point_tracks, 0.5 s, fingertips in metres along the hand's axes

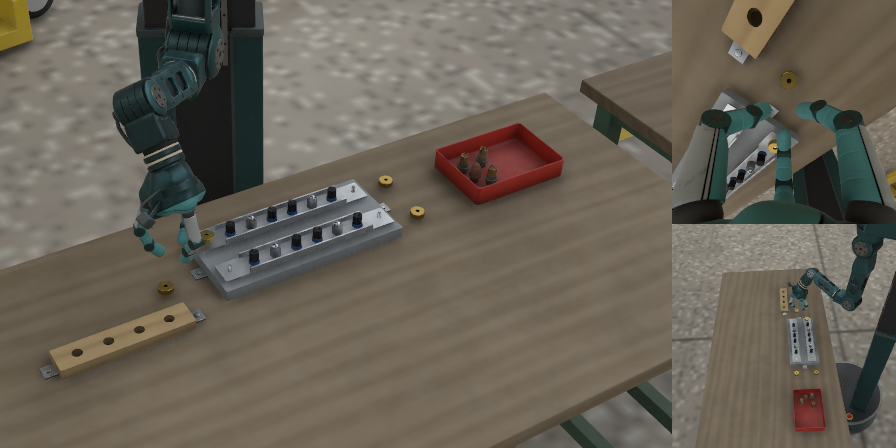R -255 36 1785, -3 78 63, -67 -48 57, 34, tips 0 -26 152, 22 13 152, -22 12 152. Base. Camera 1229, 4 -78 -63
0: (170.6, 185.0, 1.710)
1: (184.9, 253.8, 1.770)
2: (165.1, 237.0, 1.800)
3 thumb: (0.000, -0.026, 0.152)
4 index: (0.022, 0.013, 0.152)
5 middle: (-0.022, 0.012, 0.152)
base: (0.000, 0.000, 0.000)

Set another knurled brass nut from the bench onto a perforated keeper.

0: (158.5, 211.2, 1.705)
1: (175.5, 278.0, 1.768)
2: (151.6, 263.0, 1.794)
4 index: (0.023, 0.012, 0.152)
5 middle: (-0.022, 0.013, 0.152)
